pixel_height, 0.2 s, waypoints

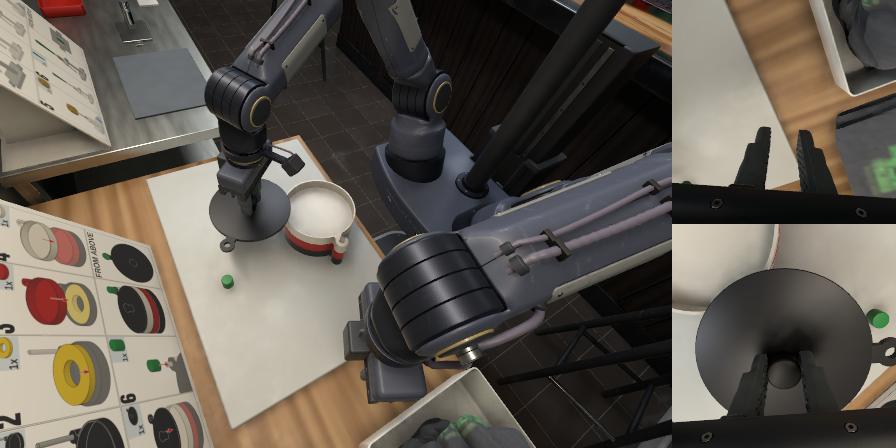R -97 502 389, -1 100 0, -30 0 -95, 26. L 101 429 93, 0 100 0, 5 0 -100, 22. Base. Camera 631, 11 81 57, 99 -13 0

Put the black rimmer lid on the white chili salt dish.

R281195136501453499474 L367359202500500500500 B500500500
